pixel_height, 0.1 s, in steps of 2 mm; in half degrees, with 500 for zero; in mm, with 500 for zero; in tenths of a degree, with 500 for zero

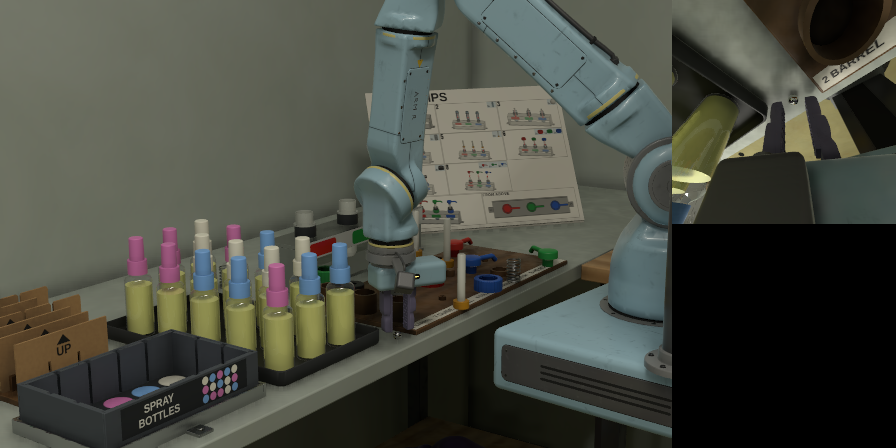R 69 491 1509, -1 100 1, 93 0 37, 22. Base. Camera 1298, 0 22 97, 100 2 0

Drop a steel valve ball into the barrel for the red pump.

R391329397 B500500500
